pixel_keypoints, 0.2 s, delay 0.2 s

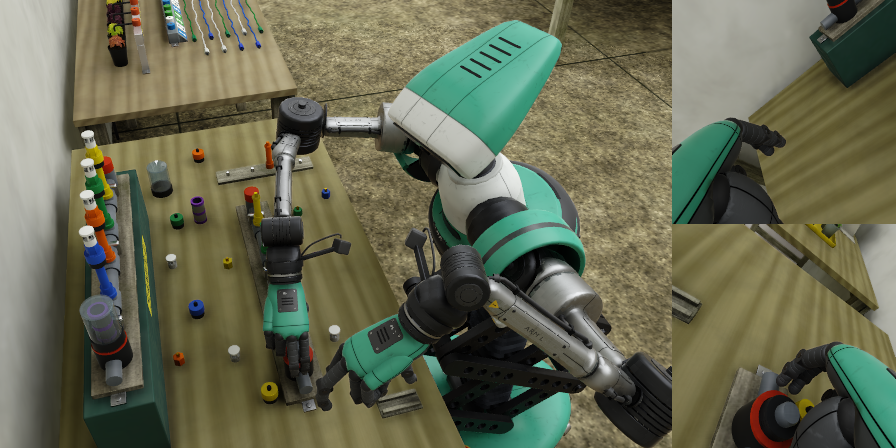R -67 228 1151, 0 77 64, 9 64 -76, 63, tips 15 8 124, 24 85 126, 7 86 125, -10 40 66, -21 39 60. L 43 215 853, 1 75 67, 96 -18 19, 96, tips 15 12 123, 24 -105 124, 6 -106 125, -10 -40 66, -21 -39 59. Base. Camera 1001, -1 -75 -67

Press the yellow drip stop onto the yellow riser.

R458603483t500499500i500500500m500499500r500500500l500500500 L534654500t500500500i499500500m500500500r500500500l500500500 B500500500
